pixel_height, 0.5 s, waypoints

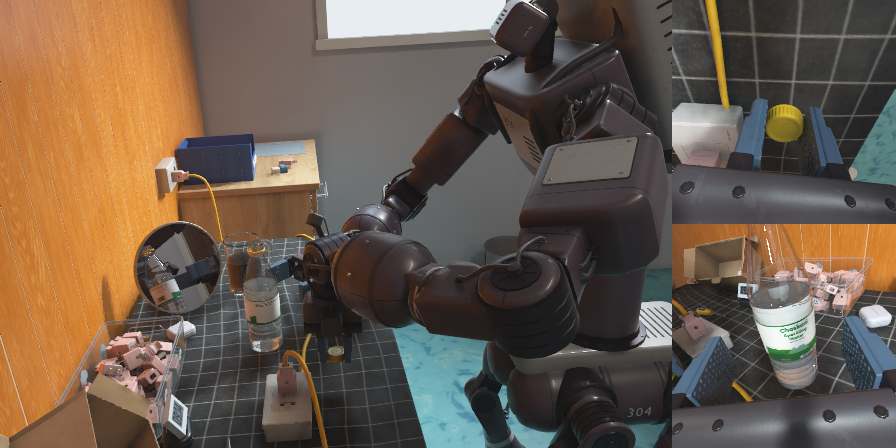R -120 517 1006, -73 1 -68, -68 0 73, 94. L -30 565 843, 0 100 0, 100 0 -7, 30. Camera 624, -2 37 93, 100 5 0

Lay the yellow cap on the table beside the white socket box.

R309258137500500500500 L336370016500500501470
